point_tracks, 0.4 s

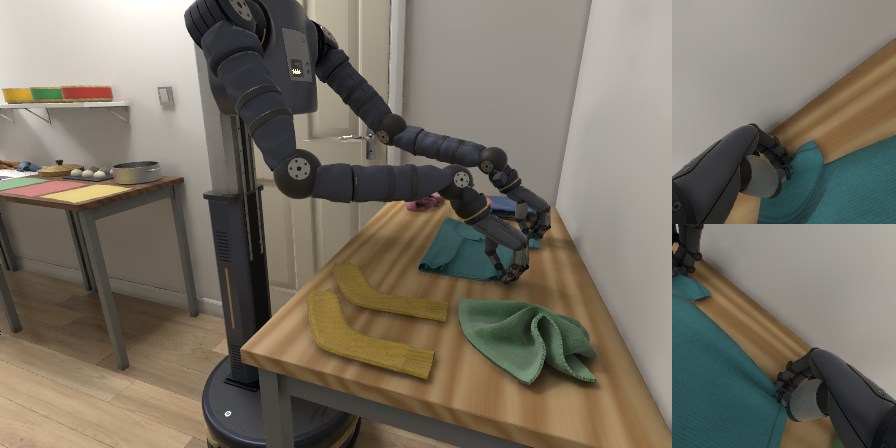R 351 104 781, 6 95 31, 93 6 -37, 0, tips 17 47 121, 24 57 125, 4 54 125, -12 50 122, -28 52 109. L 509 32 977, 6 95 31, -93 -6 37, 0, tips 17 -47 121, 21 -60 126, 4 -55 124, -12 -51 122, -28 -54 109. Base. Camera 1172, -2 -95 -32
0: (506.9, 217.9, 0.744)
1: (497.2, 271.9, 0.784)
2: (507.6, 273.0, 0.777)
3: (0.017, 0.047, 0.121)
4: (0.024, 0.057, 0.125)
5: (0.004, 0.054, 0.125)
6: (-0.012, 0.050, 0.122)
7: (-0.028, 0.052, 0.109)
10: (533.7, 190.7, 0.940)
11: (524.6, 235.0, 0.981)
12: (533.1, 235.6, 0.973)
13: (0.017, -0.047, 0.121)
14: (0.021, -0.060, 0.126)
15: (0.004, -0.055, 0.124)
16: (-0.012, -0.051, 0.122)
17: (-0.028, -0.054, 0.109)
base: (0.000, 0.000, 0.000)

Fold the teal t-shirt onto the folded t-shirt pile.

0: (500.9, 213.1, 0.746)
1: (496.1, 267.9, 0.783)
2: (506.5, 268.3, 0.775)
3: (0.020, 0.070, 0.109)
4: (0.020, 0.039, 0.117)
5: (0.005, 0.046, 0.121)
6: (-0.012, 0.049, 0.122)
7: (-0.028, 0.051, 0.109)
10: (526.4, 180.3, 0.940)
11: (521.2, 225.3, 0.978)
12: (529.8, 225.3, 0.970)
13: (0.019, -0.068, 0.110)
14: (0.020, -0.040, 0.117)
15: (0.005, -0.049, 0.121)
16: (-0.012, -0.052, 0.122)
17: (-0.028, -0.053, 0.109)
